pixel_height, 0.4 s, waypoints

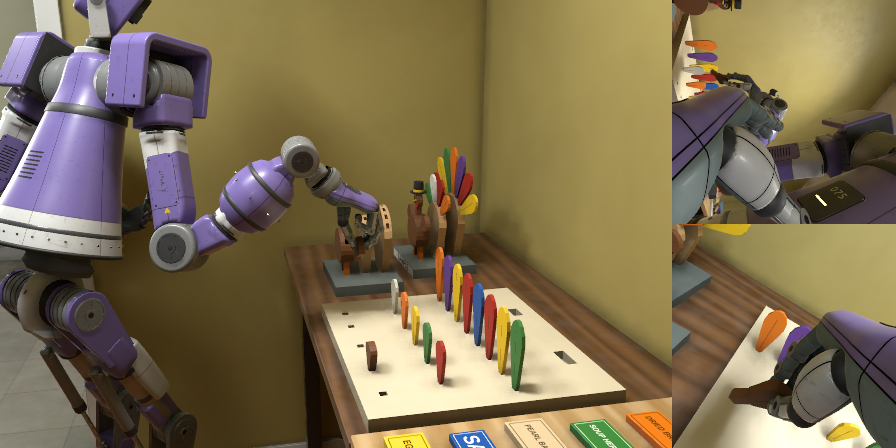R 39 403 1327, 6 99 11, 98 -8 16, 7, tips 15 34 125, 23 56 125, 6 57 125, -10 43 56. L -492 347 1541, 3 -70 -72, -100 -5 0, 96, tips 15 12 123, 21 -106 124, 4 -106 125, -13 -107 122. Base. Camera 583, -1 27 96, 100 3 0

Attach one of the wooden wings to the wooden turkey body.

R353227170535500506493t502517494i498491496m500492496r500500500 L124196236 B500500500
